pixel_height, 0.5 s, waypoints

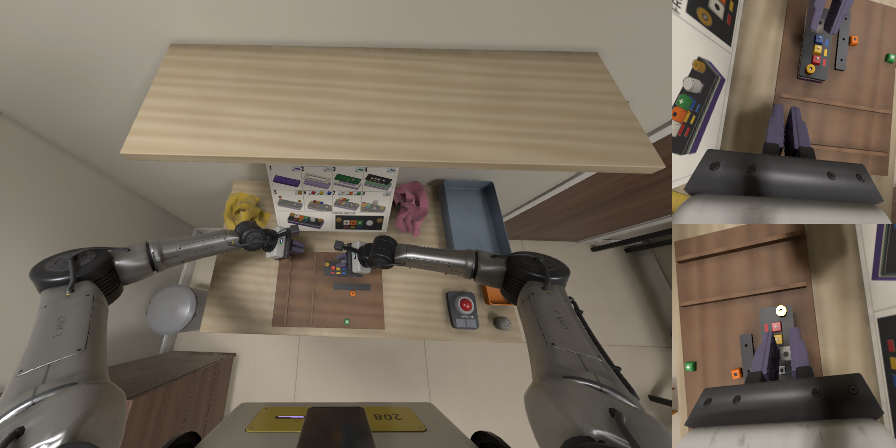R 21 752 155, -65 76 0, -1 0 100, 17. L -127 733 196, 67 74 -2, -3 0 -100, 7. Base. Head 0 69. Camera 832, 0 93 36, 100 0 0

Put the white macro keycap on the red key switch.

R330265077500504500493 L297247099500500500502 B500500500 E500500
